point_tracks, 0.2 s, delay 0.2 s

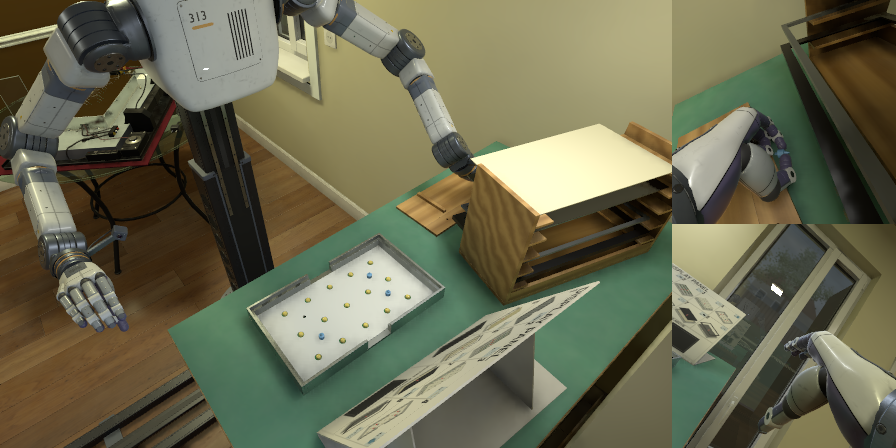R -370 166 720, 59 81 -8, 35 -34 -87, 96, tips 15 -12 123, 21 106 124, 4 106 125, -13 107 122, -28 104 102. L 429 -44 1151, 22 90 38, -88 35 -32, 1, tips 18 -34 106, 19 -56 108, 7 -44 66, -10 -41 59, -21 -41 53. Base. Camera 763, -5 -74 -68
0: (81.1, 263.1, 0.729)
1: (122.0, 324.4, 0.771)
2: (115.3, 315.3, 0.669)
3: (0.015, -0.012, 0.123)
4: (0.021, 0.106, 0.124)
5: (0.004, 0.106, 0.125)
6: (-0.013, 0.107, 0.122)
7: (-0.028, 0.104, 0.102)
10: (487.8, 165.5, 1.106)
11: (488.6, 208.4, 1.148)
12: (494.4, 205.8, 1.155)
13: (0.018, -0.034, 0.106)
14: (0.019, -0.056, 0.108)
15: (0.007, -0.044, 0.066)
16: (-0.010, -0.041, 0.059)
17: (-0.021, -0.041, 0.053)
base: (0.000, 0.000, 0.000)

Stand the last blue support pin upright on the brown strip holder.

10: (487.6, 154.6, 1.090)
11: (486.8, 198.7, 1.132)
12: (493.2, 196.6, 1.137)
13: (0.017, -0.035, 0.106)
14: (0.019, -0.054, 0.107)
15: (0.007, -0.044, 0.067)
17: (-0.021, -0.041, 0.054)
